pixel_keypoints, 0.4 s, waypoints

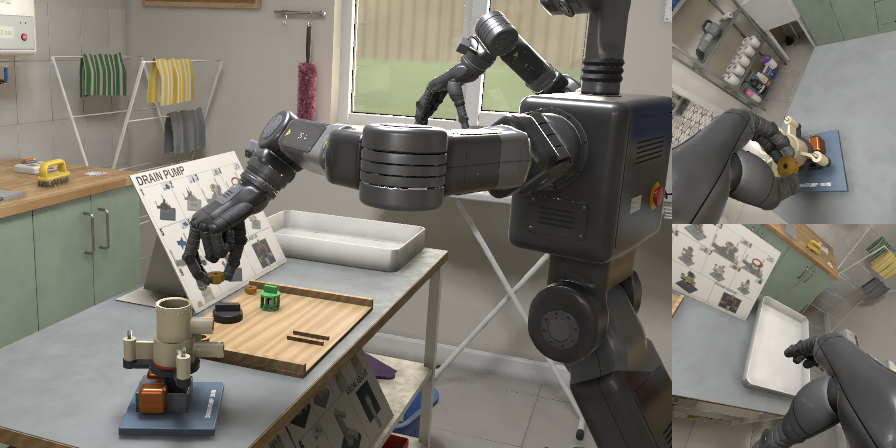R 229 -215 1676, -4 97 23, -79 -17 59, 96, tips 15 -12 123, 21 106 124, 4 106 125, -13 107 122, -28 104 102. L -175 72 1144, -4 97 23, 90 -7 44, 18, tips 15 -31 124, 23 -64 125, 6 -65 125, -10 -43 56, -22 -41 51. Base. Camera 539, 4 -97 -23

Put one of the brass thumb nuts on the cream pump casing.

R608267500 L356454416363581415348584419t501489497i500505498m500505498r500500500l501501501 B500500500
